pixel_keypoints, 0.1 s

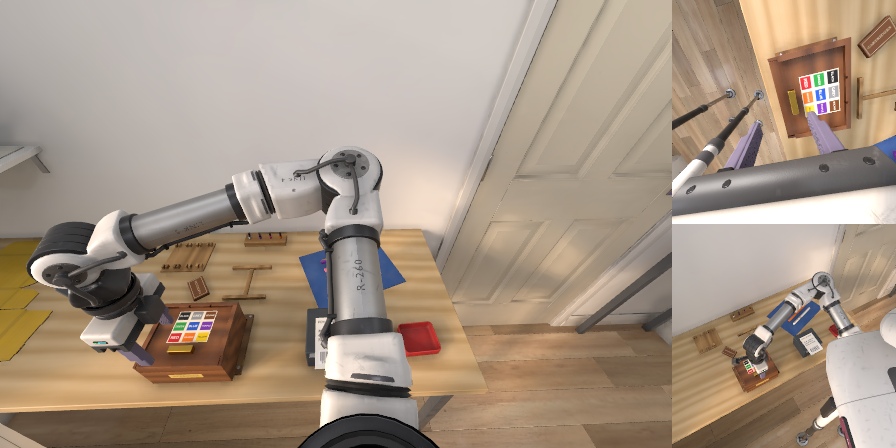R -326 207 466, -1 76 65, -3 -65 76, 63. Base. Camera 654, 0 -76 -65

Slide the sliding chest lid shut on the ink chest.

R271607438294713430325627465 B500500500
